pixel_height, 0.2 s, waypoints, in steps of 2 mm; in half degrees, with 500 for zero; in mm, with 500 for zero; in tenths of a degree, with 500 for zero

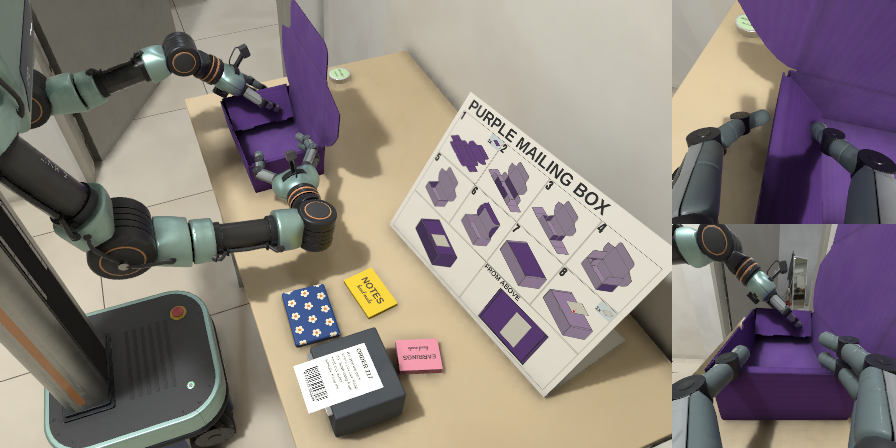R -117 733 829, -33 9 94, 93 -12 34, 72, tips 0 -45 146, 12 44 147, -12 44 147. L -163 773 1048, 69 68 24, 45 -14 -88, 58, tips 0 36 145, 12 -23 146, -12 -56 148. Base. Camera 1623, -1 76 65, 100 1 0

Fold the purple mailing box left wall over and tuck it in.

R280153439500501498501t500498500i500500500m500500500 L267102421508500504479t500494500i500504500m500504500 B500500500
